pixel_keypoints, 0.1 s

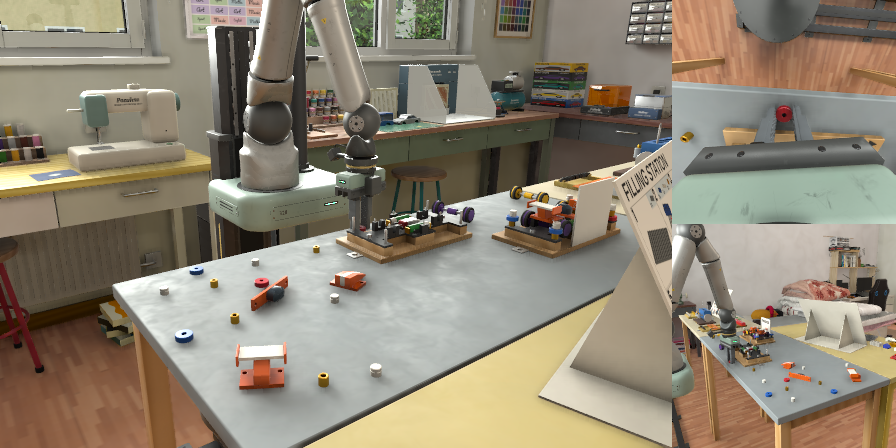R 53 2 1156, 0 95 31, 70 -22 68, 23. Camera 373, 0 -95 -31

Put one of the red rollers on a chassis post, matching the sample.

R526417499521499506528496493
